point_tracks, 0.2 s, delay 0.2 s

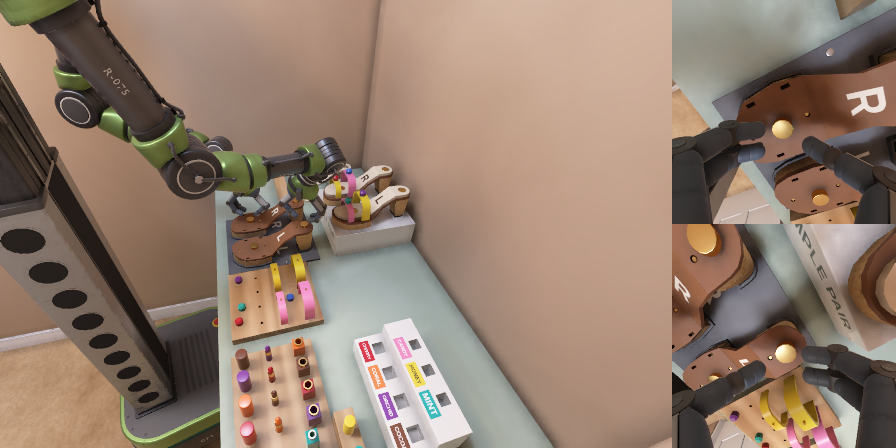R -99 -15 967, -5 76 65, 98 16 -11, 33, tips 0 -26 129, 12 25 131, -12 25 130. L -288 -31 1057, -5 76 64, 97 19 -16, 34, tips 0 26 130, 12 -26 131, -12 -25 131. Base. Camera 1539, 5 -76 -64
0: (301.9, 185.1, 0.890)
1: (294.2, 216.6, 0.970)
2: (311.0, 219.4, 0.965)
3: (0.000, -0.026, 0.129)
4: (0.012, 0.025, 0.131)
5: (-0.012, 0.025, 0.130)
10: (244.2, 183.6, 0.980)
11: (256.5, 215.4, 1.053)
12: (241.6, 212.3, 1.062)
13: (0.000, 0.026, 0.130)
14: (0.012, -0.026, 0.131)
15: (-0.012, -0.025, 0.131)
base: (0.000, 0.000, 0.000)

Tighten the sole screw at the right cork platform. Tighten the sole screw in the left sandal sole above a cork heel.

0: (302.3, 188.6, 0.897)
1: (294.3, 219.9, 0.976)
2: (311.4, 222.1, 0.972)
10: (244.4, 186.5, 0.987)
11: (256.7, 217.9, 1.060)
12: (241.9, 214.9, 1.069)
14: (0.012, -0.025, 0.131)
